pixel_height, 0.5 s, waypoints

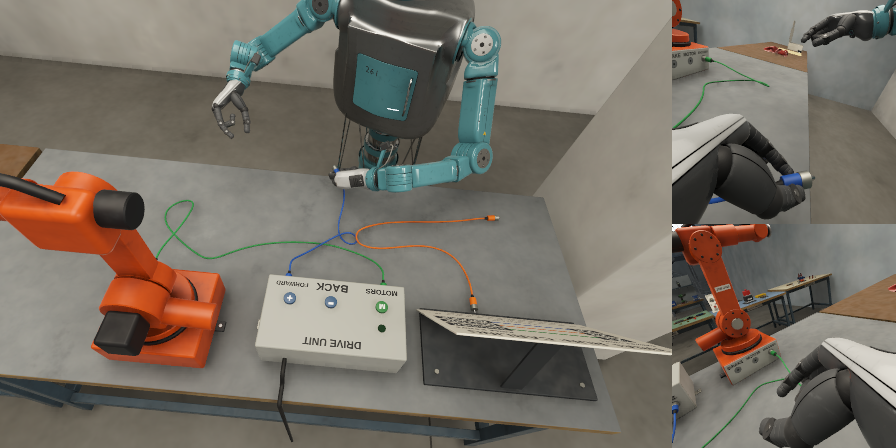R -224 681 783, 42 58 -70, -86 1 -52, 17, tips 15 25 124, 15 69 126, 7 43 74. L 57 815 772, -28 59 76, 92 -6 38, 4, tips 16 -34 124, 16 -60 125, 7 -45 63. Base. Camera 886, 5 81 58, 100 -6 0

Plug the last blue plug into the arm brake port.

R237130205500500500500 L368181107502433498496t502488496i502512496m500501500 B500500500
